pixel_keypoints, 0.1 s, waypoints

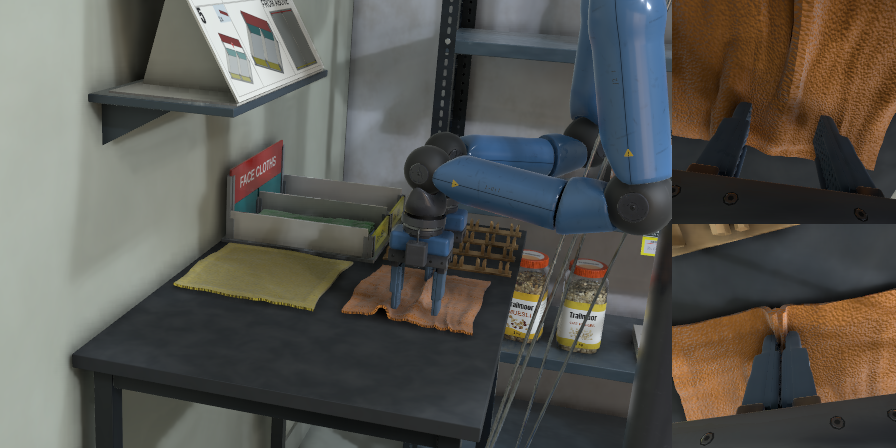R 176 91 1634, -5 95 29, 96 13 -26, 6. L 130 128 1472, -6 95 30, 95 14 -27, 56. Base. Camera 1395, 6 -95 -30

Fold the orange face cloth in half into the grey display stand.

R602480501590573501601576502 L584517501601627501556615501 B500500500
